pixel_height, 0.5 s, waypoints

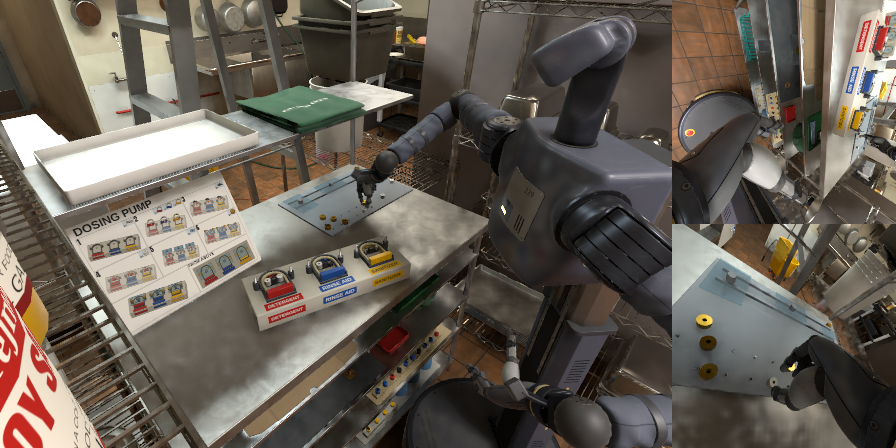R 94 719 1219, 0 100 0, -44 0 90, 14, tips 15 27 125, 15 67 126, 6 44 74, -10 40 66, -22 39 59. L 310 669 514, 8 5 100, 51 -86 0, 96, tips 15 12 123, 21 -106 124, 4 -106 125, -13 -107 122, -28 -104 102. Base. Camera 771, -1 56 83, 100 1 0

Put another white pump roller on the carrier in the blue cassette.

R363207026500500500499t500500500i500500500m500500499r500500500l500500500 L490354102 B500500500
